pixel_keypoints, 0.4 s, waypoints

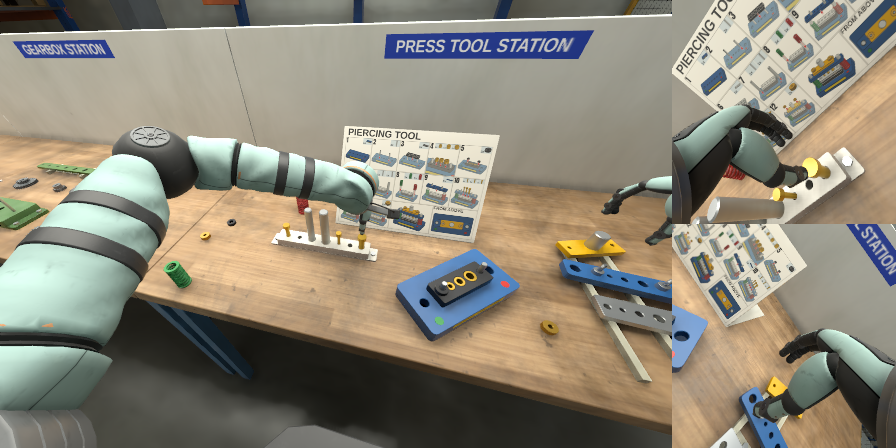R 520 -2 414, 3 73 68, -2 -68 73, 64, tips 13 1 104, 20 78 105, 6 78 105. L 71 -1 606, 4 73 69, -21 68 -71, 38, tips 13 -14 105, 20 -65 106, 6 -64 105. Base. Camera 519, -3 -73 -68

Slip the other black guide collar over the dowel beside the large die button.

R851403522813522512766472520t500500500i500500500m500500500 L528440515524509512527487512t500500500i500500500m500501500 B500500500
